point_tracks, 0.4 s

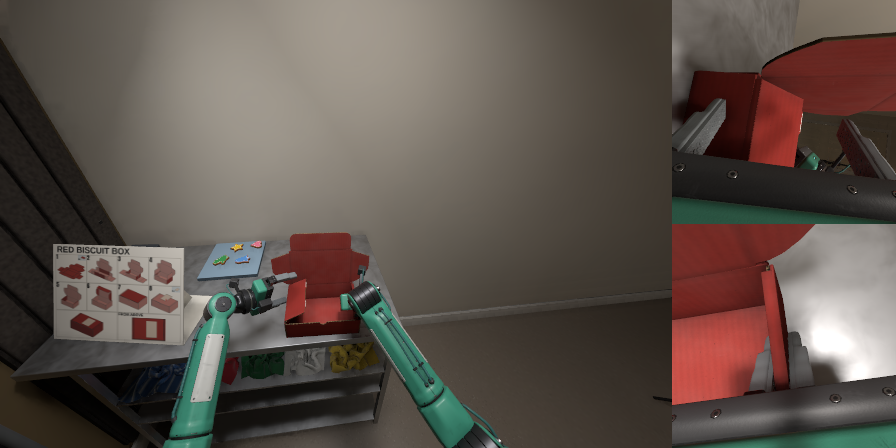R 63 283 797, -6 40 92, 100 -4 9, 9. L -160 215 745, 73 -6 68, 36 -81 -46, 110. Base. Camera 1545, 0 -85 -52
0: (358.1, 299.8, 0.688)
1: (348.7, 302.9, 0.796)
2: (356.9, 302.2, 0.799)
10: (251.2, 298.1, 0.663)
11: (292.1, 273.7, 0.715)
12: (281.9, 300.4, 0.774)
base: (0.000, 0.000, 0.000)

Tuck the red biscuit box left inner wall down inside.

0: (358.3, 302.2, 0.692)
1: (349.2, 304.4, 0.802)
2: (356.9, 303.7, 0.804)
10: (251.7, 298.5, 0.664)
11: (292.2, 274.4, 0.716)
12: (282.6, 300.1, 0.775)
